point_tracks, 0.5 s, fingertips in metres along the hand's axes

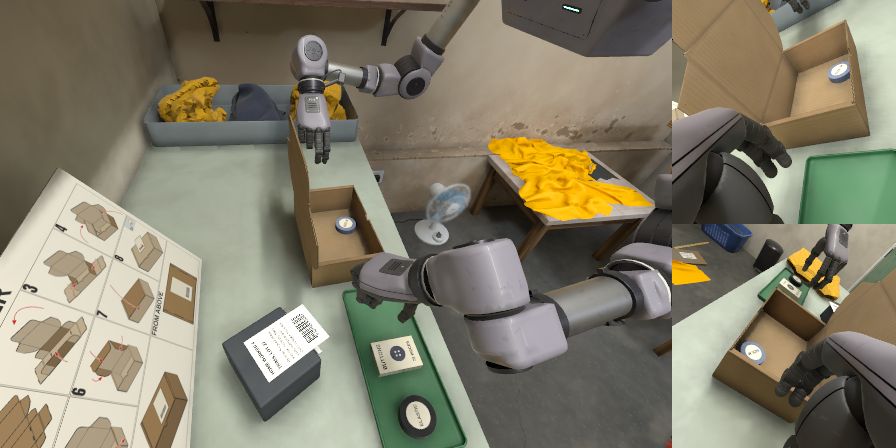R -43 -187 807, -7 71 70, 18 70 -69, 52, tips 15 13 125, 23 80 125, 5 80 126, -11 40 66, -27 37 60. L 81 129 529, -6 71 71, 71 53 -46, 64, tips 15 -7 124, 24 -86 125, 5 -86 125, -11 -40 66, -27 -37 59. Base. Camera 566, 7 -71 -70
0: (319.9, 105.3, 0.723)
1: (316.4, 143.3, 0.832)
2: (320.4, 158.3, 0.783)
3 thumb: (0.015, 0.013, 0.125)
4 index: (0.023, 0.080, 0.125)
5 middle: (0.005, 0.080, 0.126)
6 ring: (-0.011, 0.040, 0.066)
7 little: (-0.027, 0.037, 0.060)
10: (397.1, 254.0, 0.445)
11: (402.9, 315.6, 0.510)
12: (363.8, 283.7, 0.549)
13 thumb: (0.015, -0.007, 0.124)
14 index: (0.024, -0.086, 0.125)
15 middle: (0.005, -0.086, 0.125)
16 ring: (-0.011, -0.040, 0.066)
17 little: (-0.027, -0.037, 0.059)
base: (0.000, 0.000, 0.000)

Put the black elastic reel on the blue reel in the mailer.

0: (319.9, 105.3, 0.723)
1: (316.4, 143.2, 0.832)
2: (320.4, 158.2, 0.783)
4 index: (0.024, 0.080, 0.125)
6 ring: (-0.011, 0.040, 0.067)
10: (428.6, 321.0, 0.395)
11: (431.0, 380.4, 0.459)
12: (385.0, 340.8, 0.498)
14 index: (0.024, -0.087, 0.125)
15 middle: (0.005, -0.087, 0.125)
16 ring: (-0.011, -0.040, 0.067)
17 little: (-0.027, -0.038, 0.058)
